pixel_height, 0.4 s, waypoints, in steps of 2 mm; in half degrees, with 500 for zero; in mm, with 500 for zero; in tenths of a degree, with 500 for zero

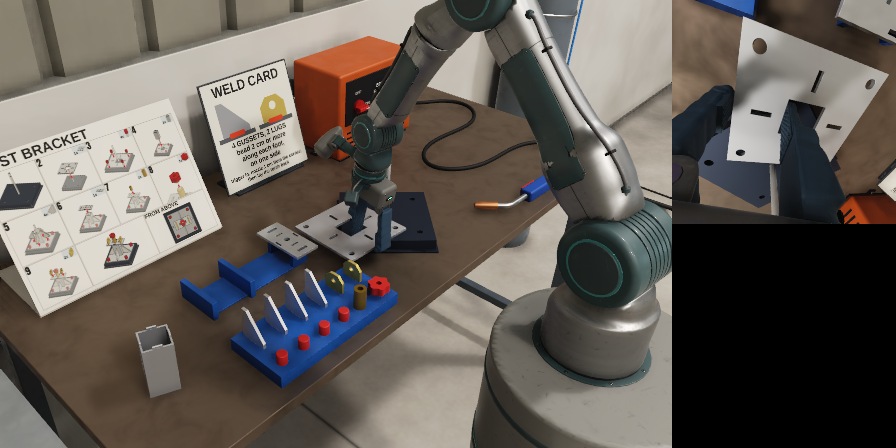R 57 777 1153, -11 99 11, -70 -16 70, 59. Base. Camera 1640, 1 55 83, 100 -1 0

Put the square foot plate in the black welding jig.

R366237431499493499490 B500500500
